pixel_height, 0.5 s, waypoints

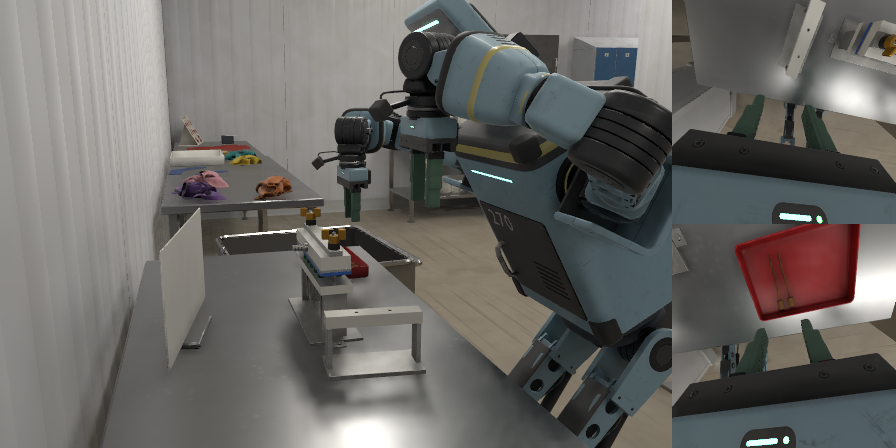R 38 300 1460, 0 100 0, -27 0 96, 45. L 136 158 908, -1 100 1, -24 -1 97, 50. Base. Camera 449, 0 22 98, 100 1 0

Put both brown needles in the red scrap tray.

done
